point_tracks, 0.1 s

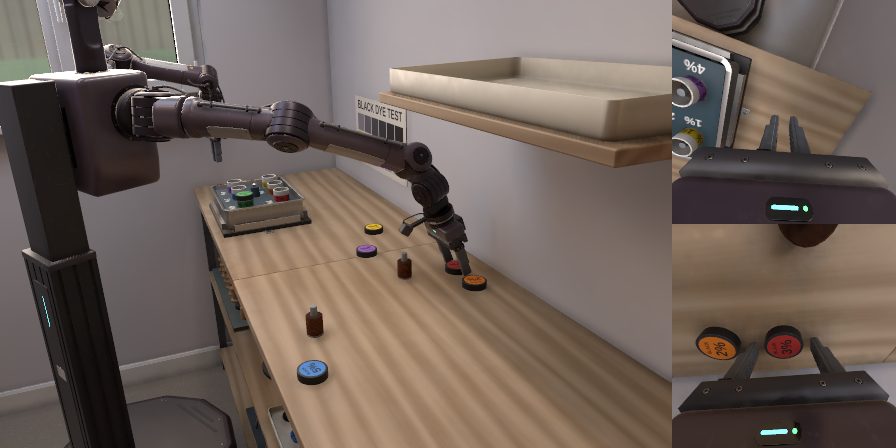R 289 94 1382, 37 83 41, -33 -30 90, 75. L -419 -233 2037, 6 94 33, -55 -25 80, 15. Base. Camera 587, -6 -94 -33
0: (440.7, 220.4, 1.333)
1: (466.0, 269.4, 1.340)
2: (445.7, 255.2, 1.425)
10: (212.1, 123.3, 1.996)
11: (214.6, 156.4, 2.051)
12: (218.4, 157.9, 2.023)
base: (0.000, 0.000, 0.000)

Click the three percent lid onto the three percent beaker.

0: (440.7, 221.3, 1.334)
1: (466.1, 270.2, 1.341)
2: (445.8, 255.9, 1.426)
10: (212.0, 123.2, 1.996)
11: (214.5, 156.3, 2.050)
12: (218.3, 157.9, 2.022)
